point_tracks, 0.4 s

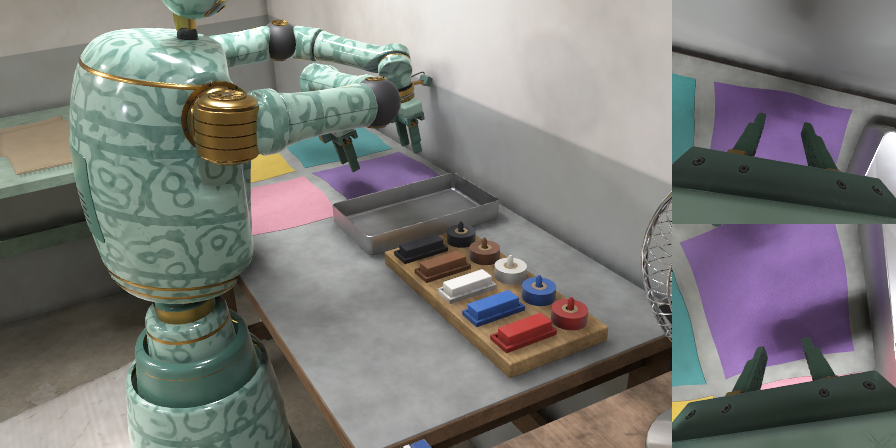R 31 -146 1659, 31 80 51, 40 38 -83, 49. L 183 -196 1725, 23 84 50, 41 38 -83, 51. Base. Camera 689, -8 -89 -45
0: (332.3, 116.2, 1.597)
1: (342.1, 156.5, 1.688)
2: (354.4, 165.5, 1.630)
10: (400.5, 97.9, 1.665)
11: (416.9, 147.3, 1.696)
12: (402.6, 139.1, 1.754)
base: (0.000, 0.000, 0.000)

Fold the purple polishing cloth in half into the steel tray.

0: (332.6, 119.9, 1.604)
1: (342.3, 159.7, 1.695)
2: (354.6, 168.8, 1.637)
10: (401.7, 101.2, 1.668)
11: (418.2, 150.4, 1.699)
12: (403.9, 142.1, 1.757)
